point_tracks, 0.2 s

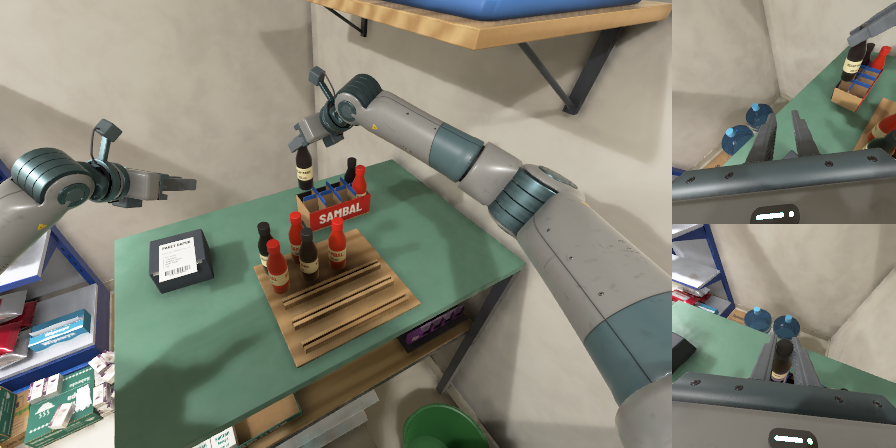R -94 -202 783, -53 9 85, 73 -46 50, 25. L -341 -91 690, 22 -11 97, 96 17 -20, 27. Base. Head -5 42. Camera 1462, 0 -74 -67
0: (320.8, 126.3, 0.681)
1: (290.6, 146.2, 0.771)
2: (304.7, 140.4, 0.794)
10: (137.0, 181.1, 0.573)
11: (191.5, 183.9, 0.685)
12: (173.4, 180.8, 0.694)
base: (0.000, 0.000, 0.000)
head: (-0.080, 0.730)

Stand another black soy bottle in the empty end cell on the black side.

0: (321.3, 127.2, 0.682)
1: (295.0, 145.2, 0.779)
2: (301.3, 142.6, 0.789)
10: (137.1, 181.1, 0.574)
11: (191.5, 183.9, 0.685)
12: (173.4, 180.8, 0.695)
